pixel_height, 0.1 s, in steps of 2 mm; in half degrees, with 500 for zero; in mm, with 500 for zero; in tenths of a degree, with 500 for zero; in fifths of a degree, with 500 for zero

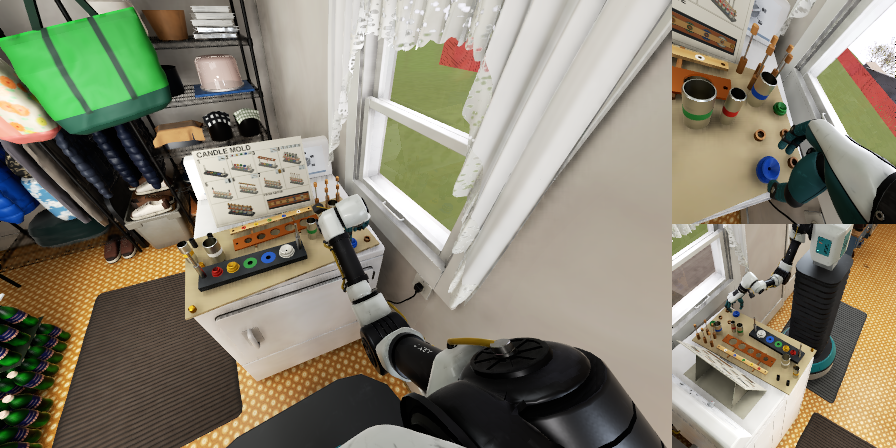R 53 567 551, 0 100 0, 24 0 97, 47, tips 15 15 124, 24 78 125, 7 78 125, -10 40 66, -22 39 60. Base. Head -26 43. Camera 1558, 0 69 73, 100 0 0

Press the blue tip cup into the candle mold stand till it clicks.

R350234492500501500501t500500500i500500500m500501500r500500500l500500500
